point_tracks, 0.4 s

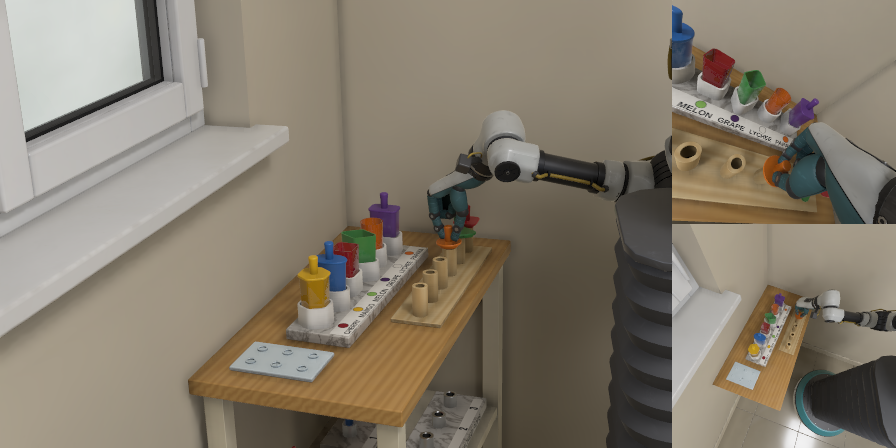R 208 16 2028, 5 94 34, -79 -17 59, 2, tips 15 34 125, 16 59 126, 7 43 69, -10 40 62, -21 39 56. Base. Camera 809, -5 -94 -34
0: (446.7, 169.7, 1.987)
1: (452.6, 232.8, 2.022)
2: (442.3, 230.6, 2.035)
3: (0.015, 0.034, 0.125)
4: (0.016, 0.059, 0.126)
5: (0.007, 0.043, 0.069)
6: (-0.010, 0.040, 0.062)
7: (-0.021, 0.039, 0.056)
base: (0.000, 0.000, 0.000)

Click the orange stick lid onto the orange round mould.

0: (445.5, 136.3, 1.966)
1: (450.7, 200.5, 2.001)
2: (441.4, 198.7, 2.013)
3: (0.015, 0.043, 0.123)
4: (0.017, 0.051, 0.124)
5: (0.007, 0.043, 0.066)
6: (-0.010, 0.040, 0.058)
7: (-0.020, 0.040, 0.054)
